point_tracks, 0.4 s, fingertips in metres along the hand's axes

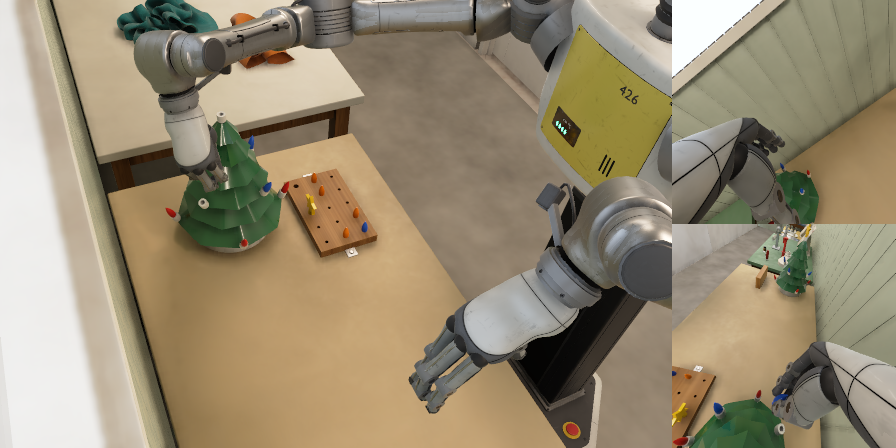R -214 -93 1139, 11 37 92, 14 91 -38, 5, tips 17 39 134, 26 60 136, 7 61 135, -11 47 60. L 149 155 701, -5 66 75, 91 -28 31, 104, tips 9 10 133, 25 -112 135, 6 -113 135, -11 -113 131. Base. Camera 1059, 6 -66 -75
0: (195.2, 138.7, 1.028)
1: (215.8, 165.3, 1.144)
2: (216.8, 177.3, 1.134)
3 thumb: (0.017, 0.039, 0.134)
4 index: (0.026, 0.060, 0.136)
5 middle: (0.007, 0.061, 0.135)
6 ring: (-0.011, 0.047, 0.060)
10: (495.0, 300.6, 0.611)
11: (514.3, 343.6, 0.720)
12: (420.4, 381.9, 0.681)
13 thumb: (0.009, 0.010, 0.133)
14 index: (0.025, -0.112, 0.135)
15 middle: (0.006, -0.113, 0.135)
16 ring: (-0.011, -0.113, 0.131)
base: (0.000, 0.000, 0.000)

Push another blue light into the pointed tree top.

0: (169.1, 165.6, 1.069)
1: (193.0, 187.0, 1.185)
2: (193.3, 197.0, 1.178)
3 thumb: (0.017, 0.049, 0.132)
4 index: (0.025, 0.054, 0.134)
5 middle: (0.007, 0.057, 0.134)
10: (495.1, 300.7, 0.611)
11: (514.4, 343.6, 0.720)
12: (420.4, 381.9, 0.681)
